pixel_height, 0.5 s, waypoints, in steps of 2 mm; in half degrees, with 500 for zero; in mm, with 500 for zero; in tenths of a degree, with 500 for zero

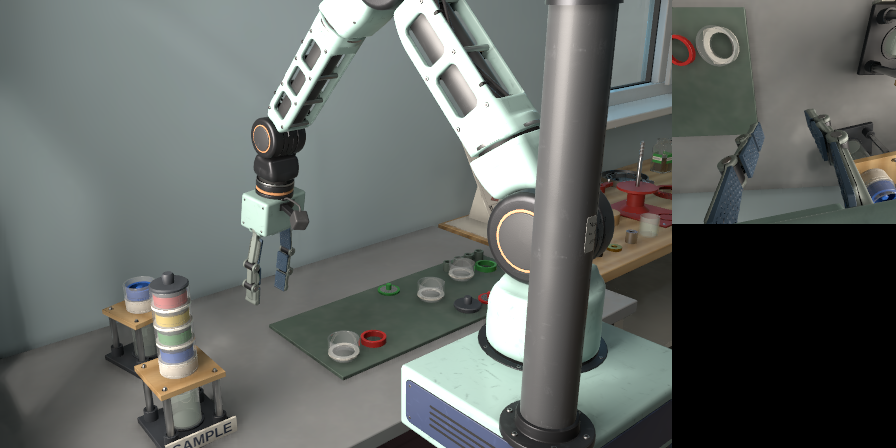R -137 507 1104, -13 98 11, -63 0 -77, 59. Base. Camera 1436, -1 34 94, 100 3 0

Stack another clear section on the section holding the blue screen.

R343320430501500501508 B500500500
